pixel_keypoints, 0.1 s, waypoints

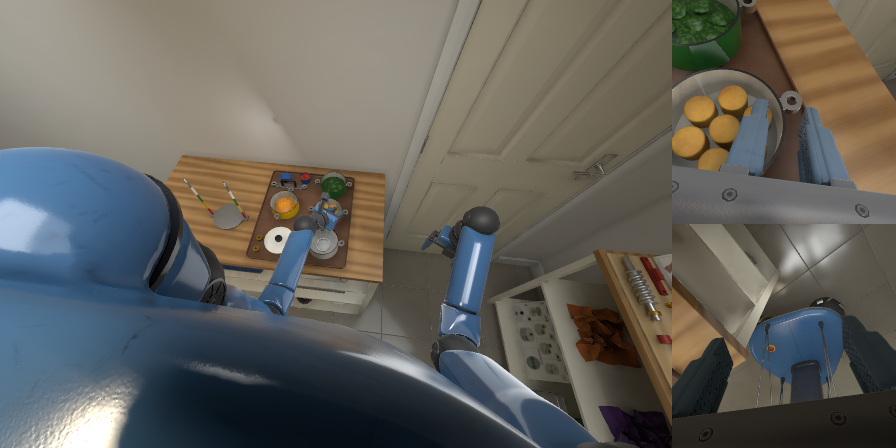R 339 99 785, -7 47 88, 83 52 -21, 94. L 6 -45 961, 47 -23 85, 80 51 -30, 28. Base. Camera 1755, 0 -51 -86

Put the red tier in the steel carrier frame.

R621521500 L487496529507490526498481526 B500500500
